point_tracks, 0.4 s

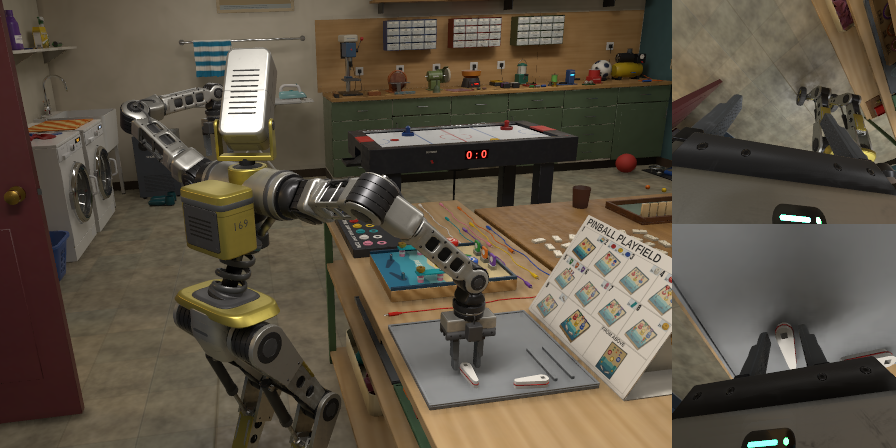R 291 310 1288, 3 95 32, 99 -7 14, 40. L -401 -241 1981, 3 95 32, 75 19 -63, 110. Base. Camera 748, -3 -95 -32
0: (467.3, 313.1, 1.250)
1: (451.9, 362.8, 1.283)
2: (477.7, 359.9, 1.292)
10: (215.3, 118.2, 1.943)
11: (230.8, 155.3, 1.940)
12: (207.1, 151.2, 2.022)
base: (0.000, 0.000, 0.000)

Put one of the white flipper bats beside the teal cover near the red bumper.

0: (466.8, 317.2, 1.253)
1: (451.6, 366.5, 1.287)
2: (477.2, 363.6, 1.295)
